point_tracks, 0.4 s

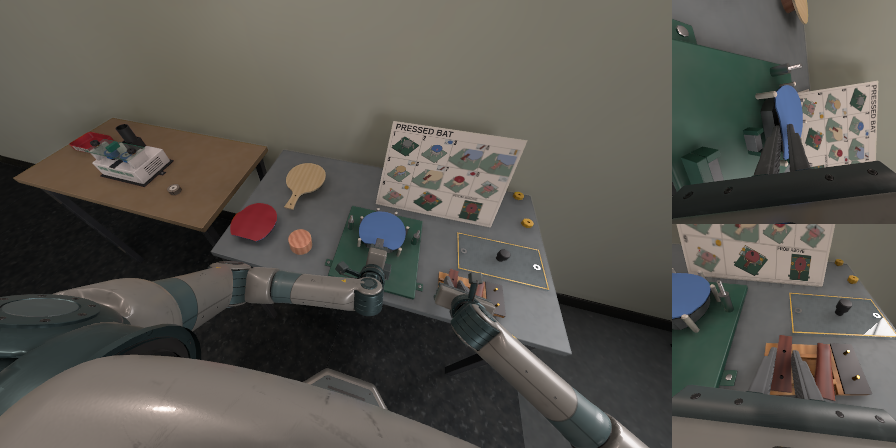R 364 183 756, 29 -12 95, 92 31 -24, 27. L 143 68 806, 26 -40 88, 13 -89 -44, 12. Base. Camera 1564, 0 -61 -79
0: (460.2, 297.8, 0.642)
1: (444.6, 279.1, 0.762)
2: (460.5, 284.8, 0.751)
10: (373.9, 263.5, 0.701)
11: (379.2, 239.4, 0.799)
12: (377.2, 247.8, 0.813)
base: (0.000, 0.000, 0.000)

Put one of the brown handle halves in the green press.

0: (461.2, 297.1, 0.637)
1: (449.8, 279.9, 0.753)
2: (456.7, 282.4, 0.749)
10: (373.2, 267.1, 0.660)
11: (378.9, 241.3, 0.758)
12: (376.8, 250.1, 0.773)
